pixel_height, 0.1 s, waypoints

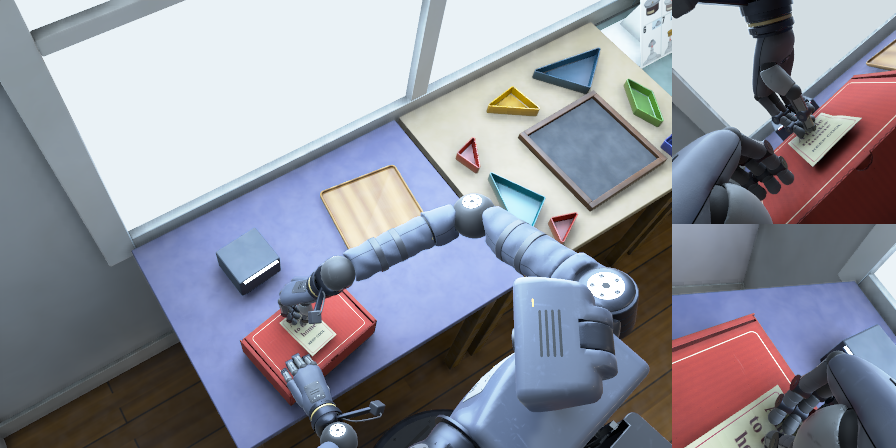R -44 1500 586, 9 97 -21, -94 15 29, 4, tips 15 37 124, 21 57 125, 4 56 125, -12 57 122, -27 59 109. L -23 1502 455, -21 89 41, 38 46 -80, 37, tips 15 -21 124, 21 -73 125, 4 -73 125, -12 -73 121, -27 -76 109. Base. Camera 1603, 2 87 49, 100 -3 0

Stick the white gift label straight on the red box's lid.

R298320096499500499505t500500500i500500500m499511504r500503501 L305376080500500500499t500500500i500500500l500500500 B500500500
